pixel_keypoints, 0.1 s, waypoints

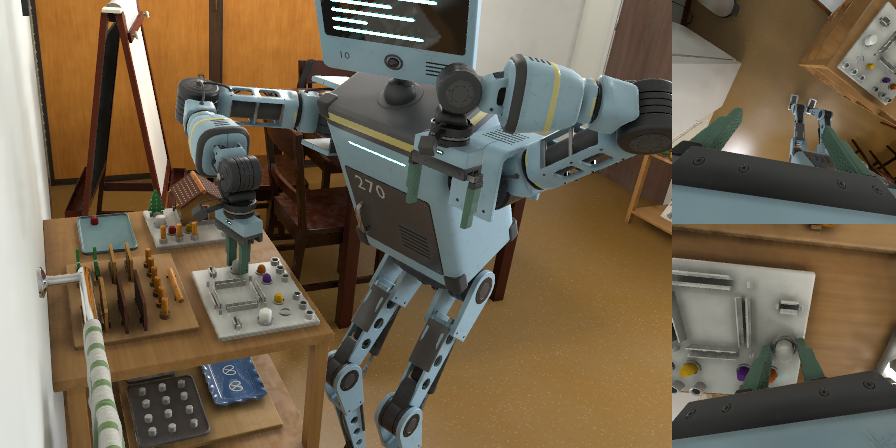R -212 86 1415, -9 90 43, -65 -38 65, 35. L 176 -28 1129, -8 90 43, -68 -37 64, 110. Base. Camera 740, 8 -90 -43

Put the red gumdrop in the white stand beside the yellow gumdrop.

R402471494407554495393539495 L612375500 B501500500
